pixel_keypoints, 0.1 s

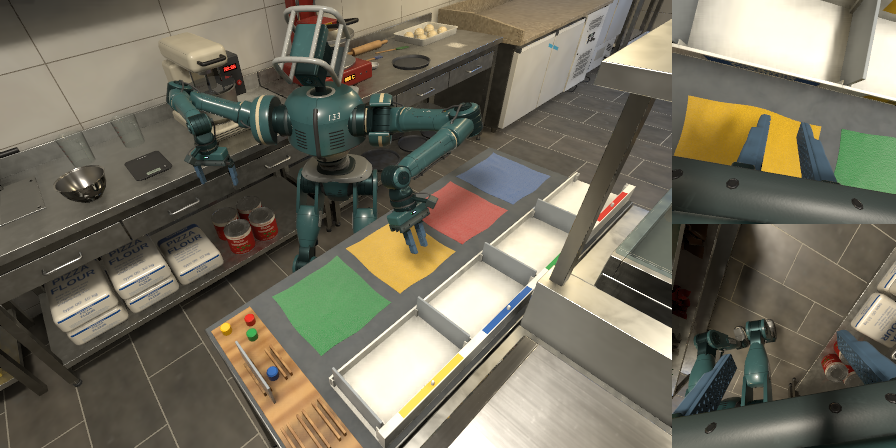R -403 -150 1285, 9 75 65, -98 -5 20, 110. L 230 61 1039, 35 87 33, -77 47 -43, 30. Base. Camera 876, -9 -75 -65

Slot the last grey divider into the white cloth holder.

R372388500401435500366433500 L553483488560548488573534488 B500500500
